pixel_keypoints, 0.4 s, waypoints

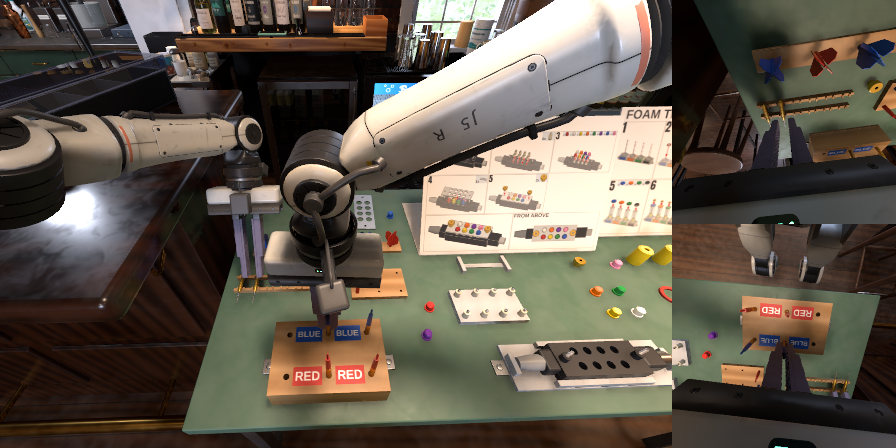R -12 144 419, 0 72 69, -100 -2 2, 6. L -166 92 550, 2 97 24, 100 -3 3, 17. Base. Camera 1350, 0 -72 -69

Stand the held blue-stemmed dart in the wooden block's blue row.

R489571509498641507484640507 L410479501425567502407567502 B500500500
